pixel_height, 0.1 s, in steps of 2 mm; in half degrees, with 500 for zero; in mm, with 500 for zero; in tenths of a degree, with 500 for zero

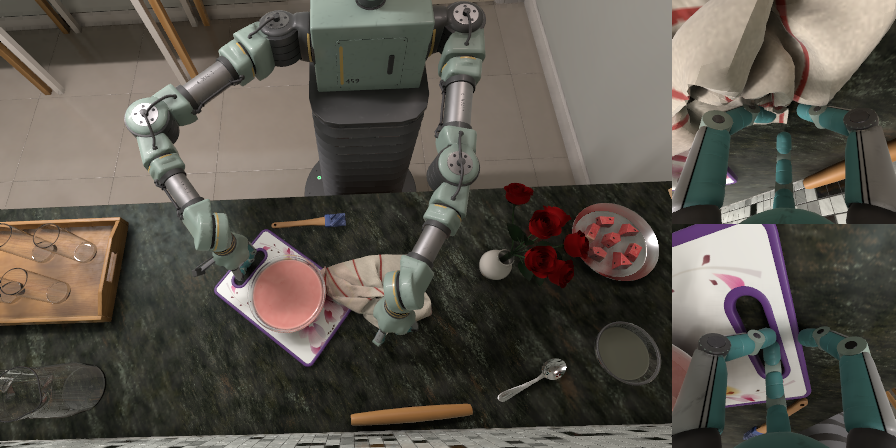R -290 973 265, 1 100 -1, -17 1 99, 21, tips 0 -18 143, 17 16 145, -9 -10 141. L 93 976 88, -6 97 -23, 99 2 -15, 31, tips 0 24 144, 15 -10 142, -25 -15 147. Base. Camera 1899, -4 93 36, 100 4 0

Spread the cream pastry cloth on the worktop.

R241261459502501501485t500504499i491489495m514508497 L387328455501500500501t500499501i501501501m510506496 B500500500
